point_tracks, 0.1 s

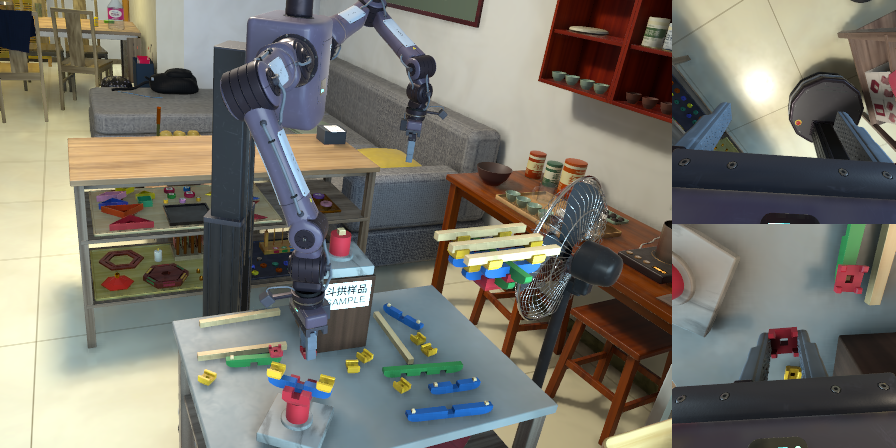R -61 270 1267, -2 90 44, -37 -41 83, 27. L 246 -236 1963, -10 91 41, -14 39 -91, 110. Base. Camera 854, 10 -91 -41
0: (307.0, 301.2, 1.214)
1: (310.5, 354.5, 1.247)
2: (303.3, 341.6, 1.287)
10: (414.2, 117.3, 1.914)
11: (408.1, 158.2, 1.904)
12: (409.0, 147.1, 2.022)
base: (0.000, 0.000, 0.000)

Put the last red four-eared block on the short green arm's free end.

0: (281.9, 297.7, 1.217)
1: (286.2, 347.0, 1.262)
2: (283.7, 341.4, 1.279)
base: (0.000, 0.000, -0.001)
